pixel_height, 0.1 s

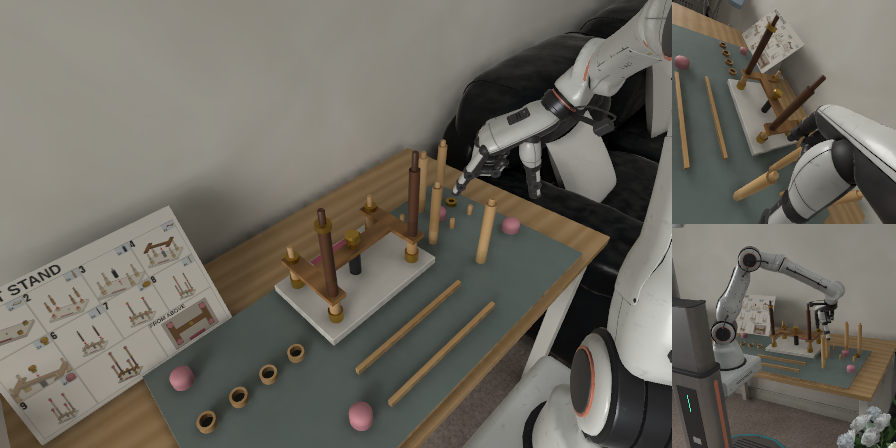R 295 550 722, -3 100 3, -99 -3 13, 99, tips 21 -16 175, 21 148 176, 9 62 106, -14 57 94, -30 56 84. Base. Camera 781, -6 65 76, 100 9 0

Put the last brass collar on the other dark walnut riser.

R495184243500501500486t500511501i500489501m500500500l500500500 B500500500
